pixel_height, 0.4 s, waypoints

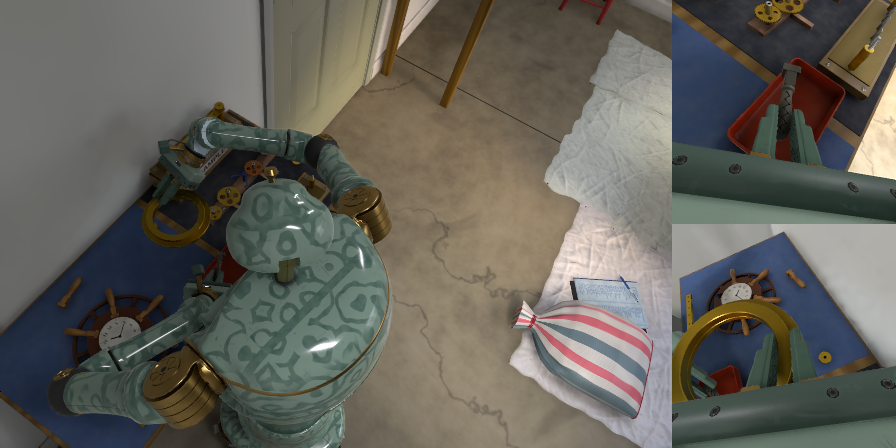R -334 1166 680, -57 60 -56, -69 0 72, 15. L -195 1323 534, 7 64 76, 100 0 -9, 14. Base. Camera 1396, 9 88 47, 100 -10 0

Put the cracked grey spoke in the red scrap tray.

R160196230500500500485 L221272056497496501486 B500500500
